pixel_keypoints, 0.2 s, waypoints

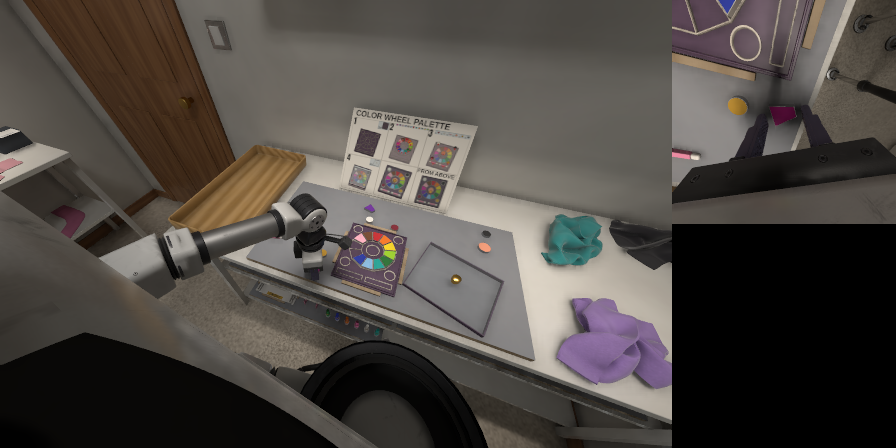R -60 124 638, 0 66 75, 11 75 -65, 47. Base. Camera 1361, 0 -66 -75

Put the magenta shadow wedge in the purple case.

R475528506477553495479575516 B500499500
